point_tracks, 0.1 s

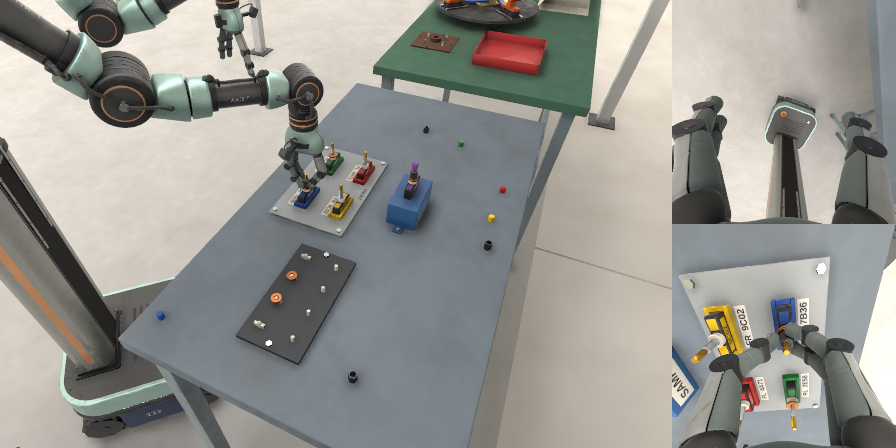R -68 -101 996, 0 71 70, -88 -33 33, 6, tips 0 -13 146, 12 9 147, -12 12 147. L -276 -456 1202, 1 71 70, 61 55 -57, 126, tips 0 75 145, 12 -74 147, -12 -74 147. Base. Camera 1512, 0 -71 -70
0: (303.5, 135.4, 0.912)
1: (310.8, 181.2, 0.992)
2: (301.1, 177.8, 1.001)
3: (0.000, -0.013, 0.146)
4: (0.012, 0.009, 0.147)
5: (-0.012, 0.012, 0.147)
10: (229.1, 15.7, 1.118)
11: (249.7, 69.8, 1.161)
12: (224.7, 52.1, 1.244)
13: (0.000, 0.075, 0.145)
14: (0.012, -0.074, 0.147)
15: (-0.012, -0.074, 0.147)
base: (0.000, 0.000, 0.000)

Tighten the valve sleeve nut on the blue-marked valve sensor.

0: (302.6, 135.7, 0.912)
1: (308.1, 181.8, 0.991)
2: (303.0, 177.6, 1.002)
3: (0.000, -0.008, 0.144)
4: (0.012, 0.006, 0.145)
5: (-0.012, 0.009, 0.146)
10: (229.1, 15.8, 1.118)
11: (249.8, 69.8, 1.161)
12: (224.8, 52.2, 1.244)
